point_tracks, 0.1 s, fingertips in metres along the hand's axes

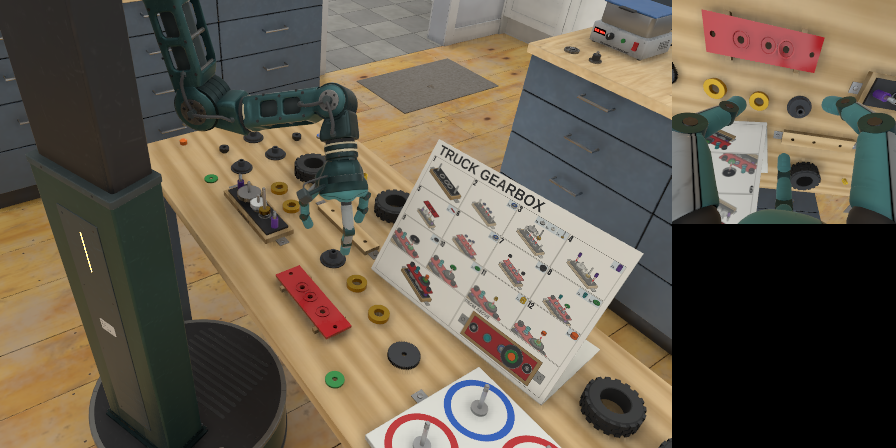R 3 9 1128, -6 78 63, -24 -62 75, 99, tips 0 -58 153, 50 29 153, -50 29 153. Base. Camera 836, 5 -78 -63
0: (340.7, 176.3, 1.053)
1: (344.5, 247.4, 1.083)
2: (329.6, 208.9, 1.172)
3 thumb: (0.000, -0.058, 0.153)
4 index: (0.050, 0.029, 0.153)
5 middle: (-0.050, 0.029, 0.153)
base: (0.000, 0.000, 0.000)

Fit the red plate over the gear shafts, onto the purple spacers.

0: (338.3, 180.8, 1.047)
1: (337.2, 252.5, 1.076)
2: (332.0, 212.8, 1.168)
3 thumb: (0.000, -0.059, 0.153)
base: (0.000, 0.000, 0.001)
